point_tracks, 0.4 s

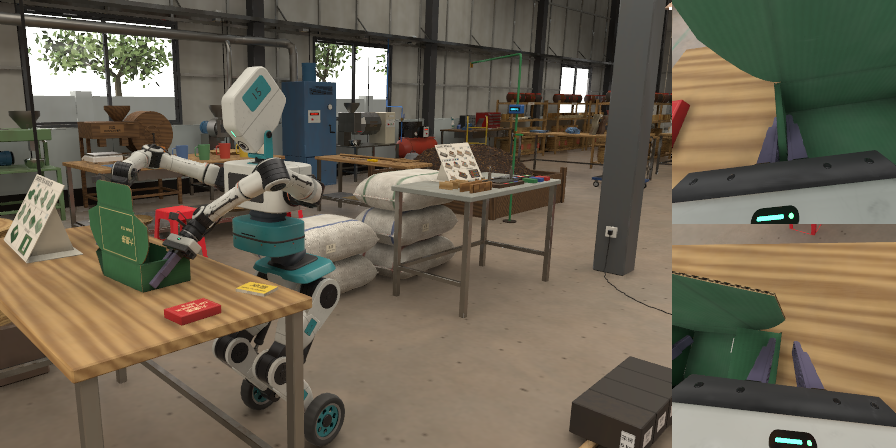R -784 60 1890, -16 95 -27, -71 9 70, 32. L -555 177 1703, -51 76 -40, -73 -14 66, 9. Base. Camera 556, 0 -98 -21
0: (111.6, 207.2, 1.923)
1: (105.3, 240.3, 1.871)
2: (98.9, 241.3, 1.908)
10: (176.6, 250.4, 1.751)
11: (149.6, 280.4, 1.713)
12: (154.6, 282.4, 1.694)
base: (0.000, 0.000, 0.000)

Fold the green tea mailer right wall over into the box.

0: (117.4, 208.8, 1.905)
1: (109.6, 241.6, 1.850)
2: (103.1, 242.6, 1.886)
10: (177.3, 253.3, 1.754)
11: (149.5, 282.4, 1.713)
12: (154.3, 284.4, 1.694)
